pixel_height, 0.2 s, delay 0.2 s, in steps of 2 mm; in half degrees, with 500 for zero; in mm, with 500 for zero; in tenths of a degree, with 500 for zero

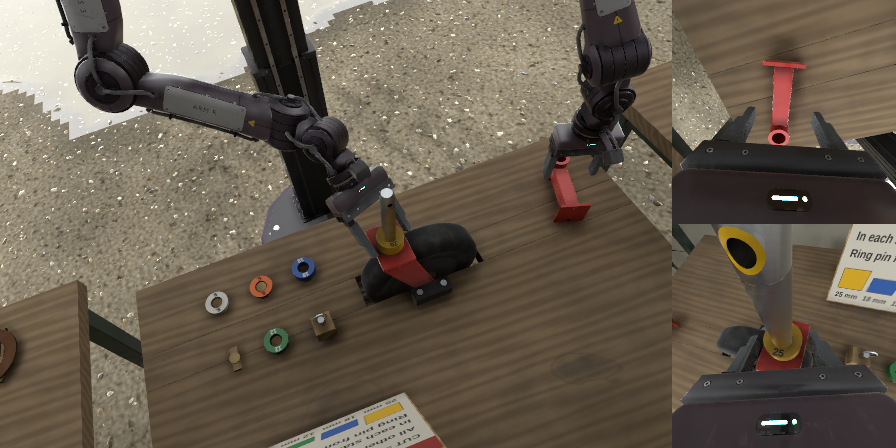R -2 718 412, 46 68 -57, -78 0 -63, 70. L 381 799 590, 0 100 0, -100 0 1, 80. Base. Camera 1614, -11 84 53, 99 13 0

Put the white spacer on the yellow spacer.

R378227449 L569169407 B500500500
